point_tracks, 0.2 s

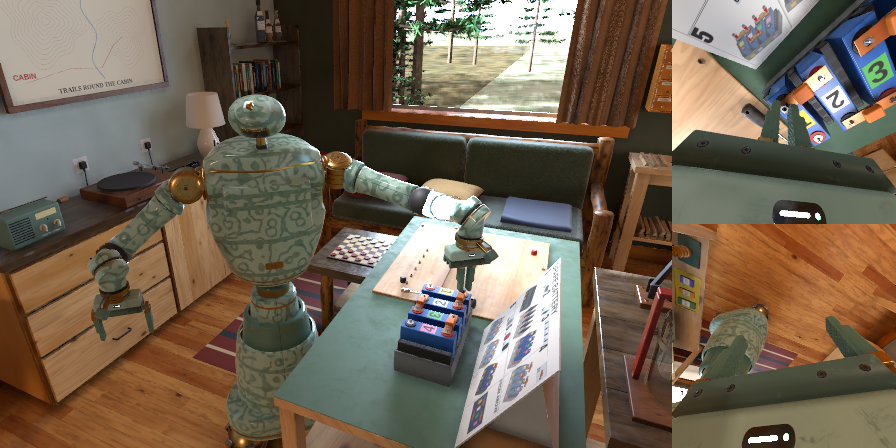R -564 290 1213, -1 87 49, -97 12 -23, 110. L 342 165 1197, 3 91 42, -99 10 -14, 12. Base. Camera 802, -2 -91 -41
0: (116.0, 295.2, 1.154)
1: (151.8, 326.2, 1.228)
2: (100.2, 334.6, 1.198)
10: (467.3, 245.1, 1.147)
11: (457.6, 285.7, 1.195)
12: (468.9, 284.3, 1.199)
base: (0.000, 0.000, 0.000)

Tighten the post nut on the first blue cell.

0: (116.1, 295.2, 1.154)
1: (151.8, 326.3, 1.228)
2: (100.3, 334.6, 1.198)
10: (467.6, 245.4, 1.147)
11: (455.5, 286.2, 1.194)
12: (471.1, 284.3, 1.200)
